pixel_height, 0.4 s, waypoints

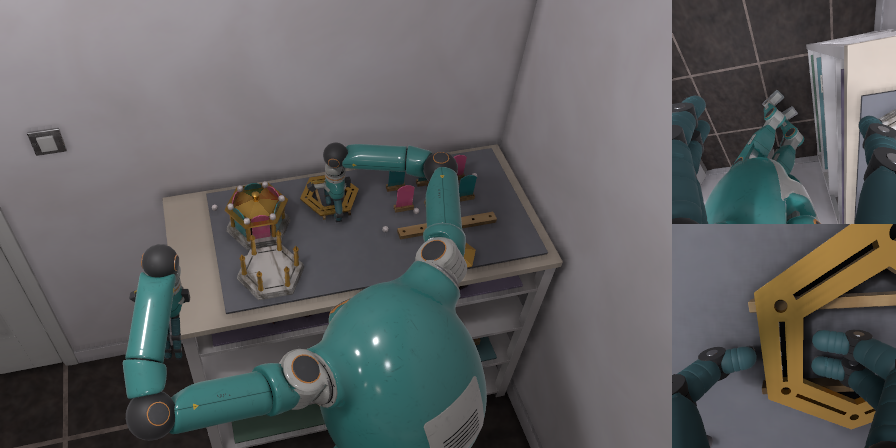R 18 1663 1478, 0 100 -1, -23 1 97, 43, tips 0 -30 130, 12 29 131, -12 29 131. L -339 1395 888, 0 100 -1, -1 1 100, 126, tips 0 75 145, 12 -74 147, -12 -74 147. Base. Camera 1682, 1 76 65, 100 -1 0

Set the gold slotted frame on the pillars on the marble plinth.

R334210017500500500490t500506500i500495500m500495500 B500500500
